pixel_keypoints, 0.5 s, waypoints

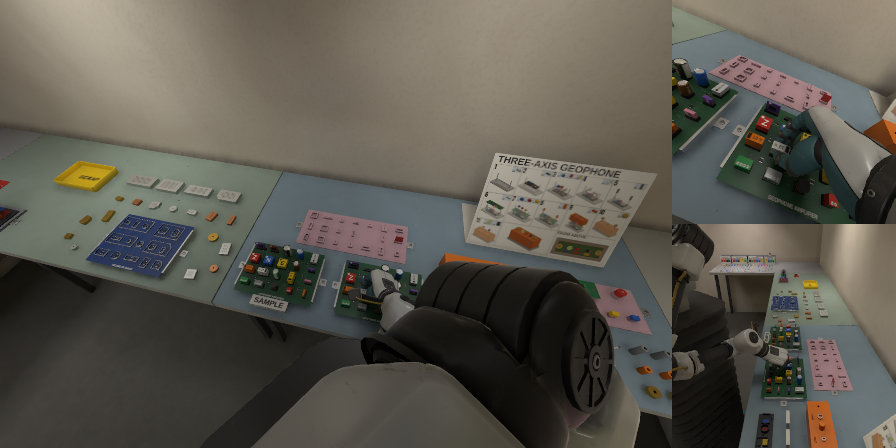R 81 192 736, -33 49 81, 23 -79 57, 7, tips 16 34 124, 23 56 126, 8 56 125, -10 43 57, -22 42 51. Base. Head -41 52. Camera 737, 0 -62 -78

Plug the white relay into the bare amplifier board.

R548584519527608519528600513t503534483i497482492m497484492r500501499l500500500 B500500500
